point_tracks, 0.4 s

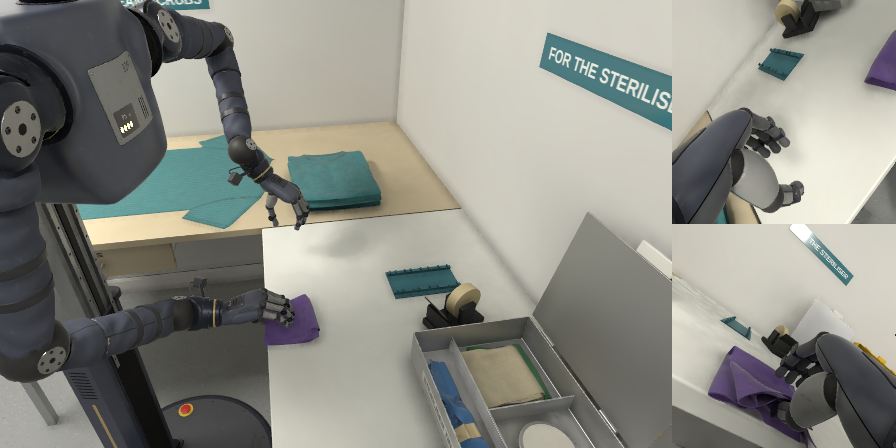R -120 212 1003, 71 52 48, 69 -65 -31, 25, tips 14 27 124, 21 66 125, 4 66 125, -13 66 122, -28 68 109. L -132 -2 1184, 1 83 55, -98 -11 19, 45, tips 15 -17 124, 21 -77 125, 4 -76 125, -12 -77 121, -28 -80 109. Base. Camera 1611, -1 -83 -56
0: (238.4, 293.3, 0.946)
1: (275.2, 322.7, 1.010)
2: (288.1, 311.0, 0.996)
3: (0.014, 0.027, 0.124)
4: (0.021, 0.066, 0.125)
5: (0.004, 0.066, 0.125)
6: (-0.013, 0.066, 0.122)
7: (-0.028, 0.068, 0.109)
10: (282.0, 182.6, 1.118)
11: (274.1, 221.0, 1.190)
12: (297.2, 223.7, 1.178)
13: (0.015, -0.017, 0.124)
14: (0.021, -0.077, 0.125)
15: (0.004, -0.076, 0.125)
16: (-0.012, -0.077, 0.121)
17: (-0.028, -0.080, 0.109)
base: (0.000, 0.000, 0.000)

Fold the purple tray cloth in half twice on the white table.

0: (237.0, 291.1, 0.947)
1: (272.4, 322.0, 1.013)
2: (288.1, 307.7, 0.996)
3: (0.012, 0.017, 0.125)
10: (282.2, 182.7, 1.118)
11: (274.3, 221.1, 1.190)
12: (297.4, 223.8, 1.178)
14: (0.021, -0.076, 0.125)
